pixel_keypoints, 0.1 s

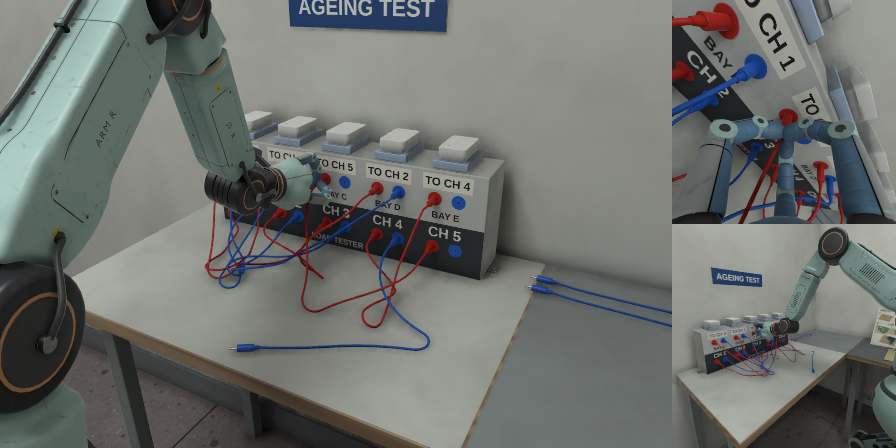R -35 -82 1092, 49 -9 87, 81 -31 -49, 1, tips 0 -9 133, 5 3 131, -8 7 134. Base. Camera 546, -3 -90 -43

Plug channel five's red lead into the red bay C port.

R453434513481434513492427509t500517487i483490484m521485479
